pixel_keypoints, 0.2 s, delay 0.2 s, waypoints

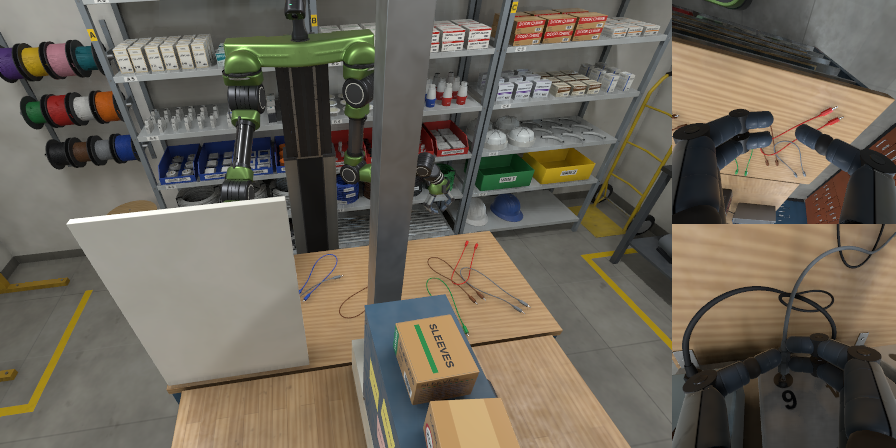R -378 336 1204, 30 78 56, 92 -38 4, 4, tips 0 -11 127, 12 10 130, -12 11 131. L 441 -52 1577, 10 90 43, 96 -21 21, 21, tips 0 20 129, 12 -19 131, -12 -19 131. Base. Camera 1113, -3 -78 -63

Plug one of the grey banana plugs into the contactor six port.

R366617495382654496386652495t500509495i500492496m500491495 L602442500606479501596482499t500500500i500500500m500500500 B500500500
